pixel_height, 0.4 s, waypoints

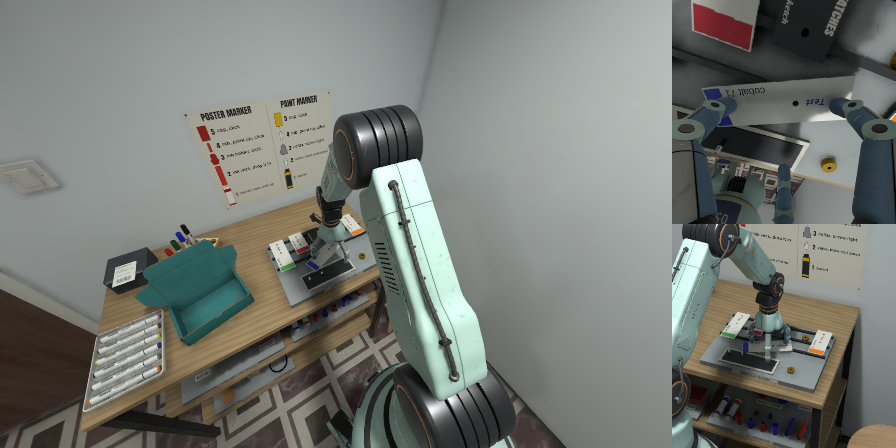R -15 658 520, 1 100 -3, 95 0 31, 115, tips 0 -66 147, 56 32 147, -57 33 147. Base. Camera 713, 0 70 71, 100 0 0

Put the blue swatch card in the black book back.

R332247055502514500471t500510500i484491500m515491500
